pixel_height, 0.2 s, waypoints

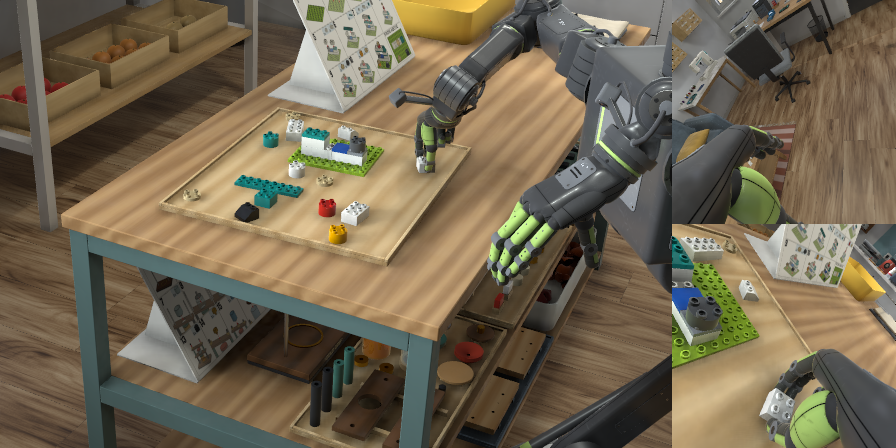R 216 886 1857, -1 100 0, -12 0 99, 26, tips 15 27 124, 23 67 125, 6 67 125, -10 40 63, -21 40 57. L 270 619 1040, 0 100 0, 98 0 19, 96, tips 15 12 123, 21 -106 124, 4 -106 125, -13 -107 122, -28 -104 102. Base. Camera 912, 2 49 87, 100 -4 0

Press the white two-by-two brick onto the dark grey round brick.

R420152043500500500485t503529489i498485495m500487494r500500496l500500497 L544261294 B500500500
